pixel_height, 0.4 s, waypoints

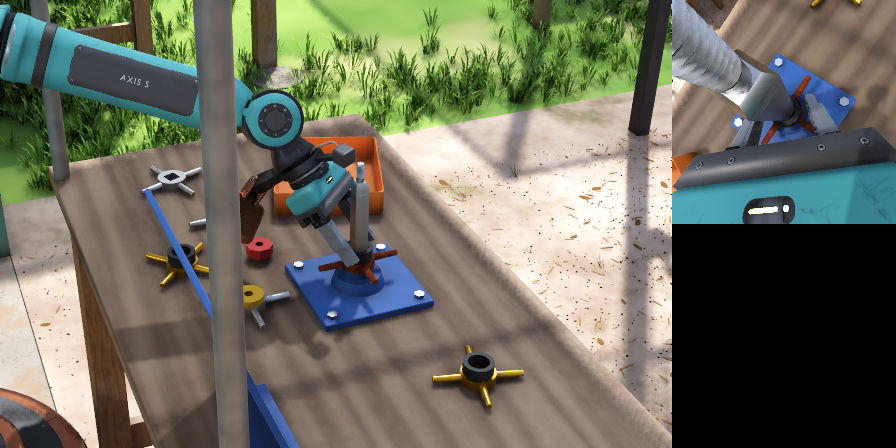R 40 876 1371, 56 80 -23, -39 0 -92, 57. Camera 951, 0 52 85, 100 -1 0

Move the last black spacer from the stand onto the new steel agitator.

R357245075500500500472
